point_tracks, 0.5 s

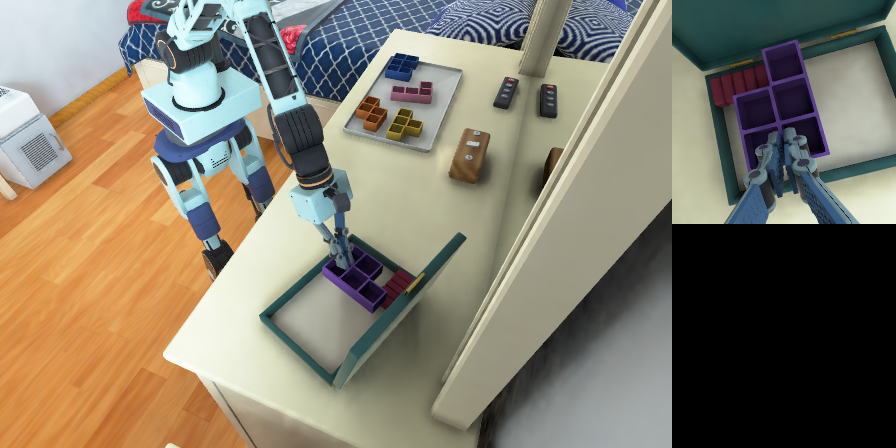R 16 68 823, 27 80 54, -67 56 -48, 3. Base. Camera 765, -1 -65 -76
0: (325.8, 208.0, 0.758)
1: (346.6, 253.3, 0.829)
2: (338.9, 260.2, 0.818)
base: (0.000, 0.000, 0.000)

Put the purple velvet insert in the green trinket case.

0: (326.9, 211.8, 0.764)
1: (347.4, 256.8, 0.834)
2: (340.8, 262.8, 0.824)
